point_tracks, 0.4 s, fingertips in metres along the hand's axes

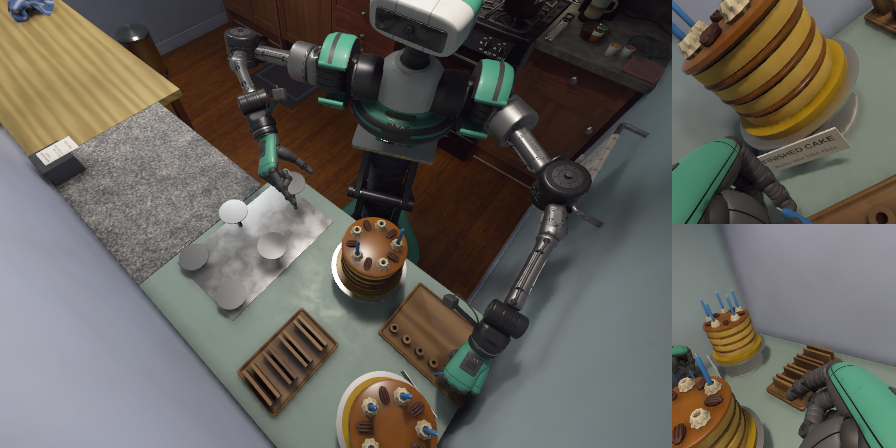R -88 -97 756, 69 58 43, -35 79 -50, 60, tips 15 -5 124, 15 98 125, 6 44 74, -10 40 66, -22 39 60. L 255 356 730, -4 55 84, 58 -67 46, 0, tips 15 -37 124, 16 -55 126, 7 -43 69, -10 -41 61, -21 -40 55. Base. Camera 887, 1 -50 -87
0: (260.3, 150.5, 0.704)
1: (305.8, 172.0, 0.776)
2: (292.4, 195.9, 0.736)
3 thumb: (0.015, -0.005, 0.124)
4 index: (0.015, 0.098, 0.125)
5 middle: (0.006, 0.044, 0.074)
6 ring: (-0.010, 0.040, 0.066)
7 little: (-0.022, 0.039, 0.060)
10: (462.2, 365.0, 0.630)
11: (444.4, 369.4, 0.735)
12: (440.8, 376.9, 0.726)
13 thumb: (0.015, -0.037, 0.124)
14 index: (0.016, -0.055, 0.126)
15 middle: (0.007, -0.043, 0.069)
16 ring: (-0.010, -0.041, 0.061)
17 little: (-0.021, -0.040, 0.055)
base: (0.000, 0.000, 0.000)

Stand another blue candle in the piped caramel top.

3 thumb: (0.015, -0.004, 0.124)
5 middle: (0.006, 0.044, 0.073)
6 ring: (-0.010, 0.040, 0.065)
10: (467.6, 363.2, 0.608)
11: (447.9, 367.9, 0.714)
12: (444.2, 375.8, 0.704)
13 thumb: (0.016, -0.048, 0.120)
14 index: (0.018, -0.041, 0.121)
15 middle: (0.007, -0.043, 0.065)
16 ring: (-0.010, -0.041, 0.058)
17 little: (-0.021, -0.040, 0.053)
